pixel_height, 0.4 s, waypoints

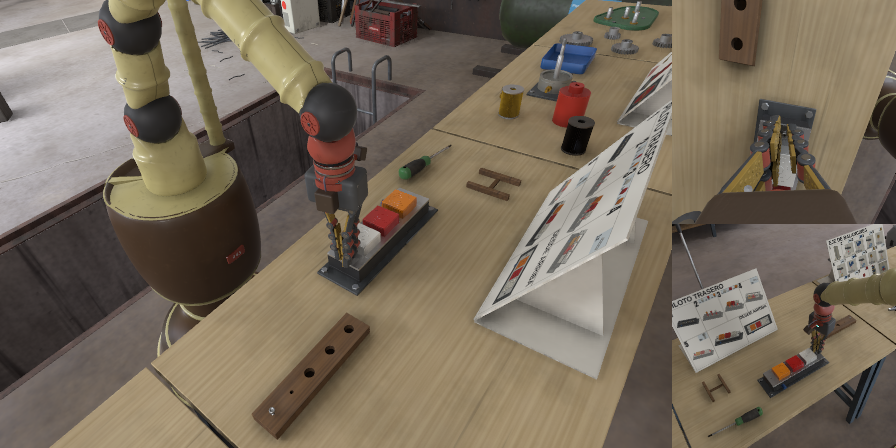R -32 561 579, 1 100 0, -90 1 44, 8. Base. Camera 628, -5 65 76, 100 8 0

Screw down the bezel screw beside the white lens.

R341248067500597500497 B500500500
